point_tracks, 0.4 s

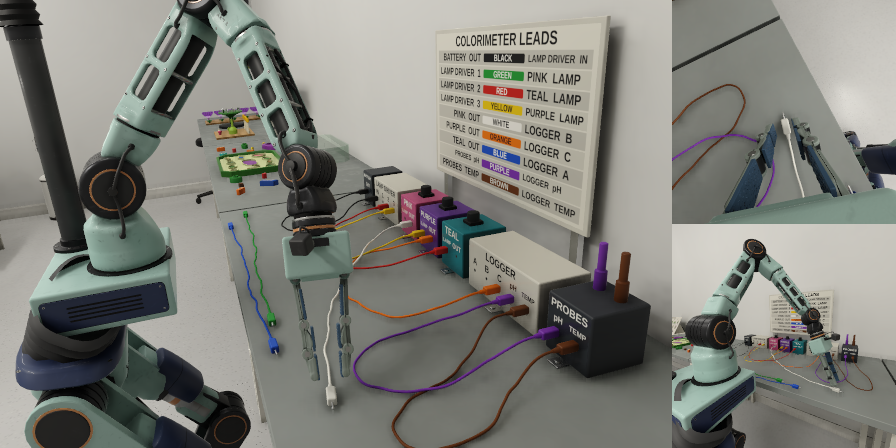R -10 196 738, 11 99 -9, -99 11 -7, 30. Base. Camera 1266, -7 -94 -33
0: (318.7, 276.7, 0.749)
1: (345.2, 358.9, 0.740)
2: (310.4, 363.2, 0.737)
base: (0.000, 0.000, 0.000)

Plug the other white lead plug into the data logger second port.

0: (320.2, 290.0, 0.756)
1: (345.1, 372.2, 0.745)
2: (310.5, 375.7, 0.744)
